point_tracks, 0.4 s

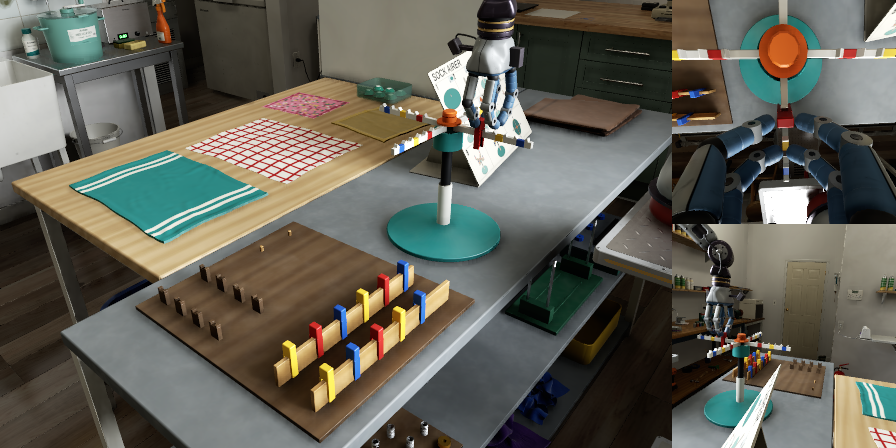R 279 -191 1065, 6 86 51, 68 -41 61, 20, tips 18 -17 146, 18 19 146, -18 10 144, -18 -9 143. Base. Camera 1499, -4 -87 -49
0: (492.6, 52.0, 1.005)
1: (482.0, 121.6, 1.053)
2: (493.5, 115.0, 1.078)
3: (0.018, -0.017, 0.146)
4: (0.018, 0.019, 0.146)
5: (-0.018, 0.010, 0.144)
6: (-0.018, -0.009, 0.143)
base: (0.000, 0.000, 0.000)

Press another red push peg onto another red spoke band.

0: (477.9, 36.6, 0.959)
1: (467.2, 112.4, 0.998)
2: (480.4, 101.3, 1.041)
3: (0.018, -0.027, 0.146)
4: (0.018, 0.030, 0.146)
5: (-0.018, 0.027, 0.146)
6: (-0.018, -0.027, 0.146)
